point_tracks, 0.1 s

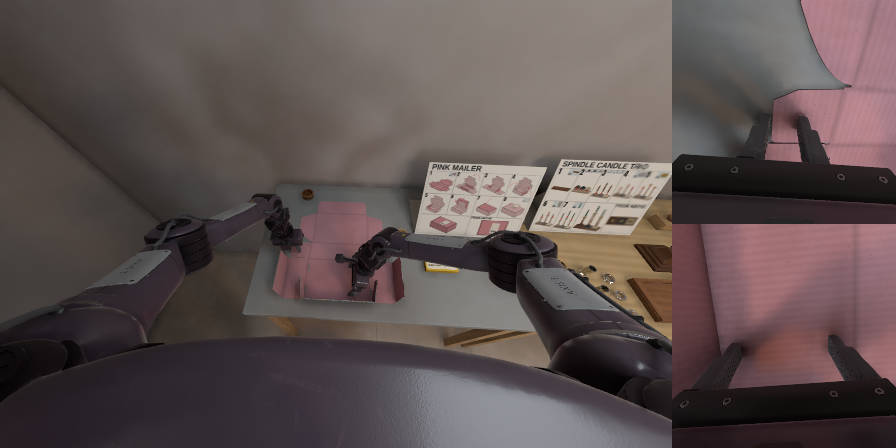R 57 206 834, -25 53 81, 5 -83 56, 98. L -169 103 905, 11 56 82, 99 -2 -12, 30. Base. Camera 824, 0 -56 -83
0: (361.7, 266.4, 0.737)
1: (350.2, 294.2, 0.801)
2: (350.6, 263.6, 0.867)
10: (284.4, 233.0, 0.806)
11: (299.2, 248.5, 0.902)
12: (287.2, 248.6, 0.908)
base: (0.000, 0.000, 0.000)

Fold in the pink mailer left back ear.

0: (361.6, 267.5, 0.743)
1: (350.1, 295.0, 0.808)
2: (350.6, 264.6, 0.873)
10: (286.0, 233.1, 0.807)
11: (300.8, 248.5, 0.902)
12: (288.8, 248.6, 0.908)
base: (0.000, 0.000, -0.001)
